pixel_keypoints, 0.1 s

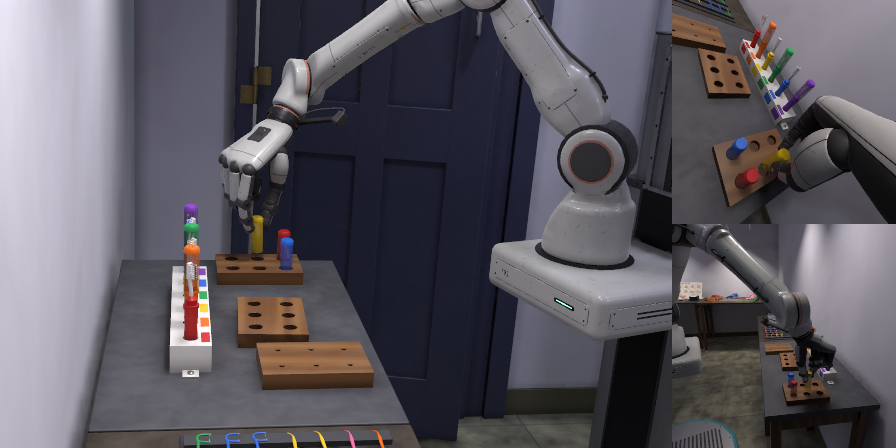R -151 -5 1738, -6 96 27, -66 17 -73, 5, tips 22 48 176, 22 87 178, 9 62 97, -14 57 87, -30 56 78. Base. Camera 588, 6 -96 -28

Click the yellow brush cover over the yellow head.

R418380474420472474412475476t501514495i502487496m500500496r500501496l500501497 B500500500
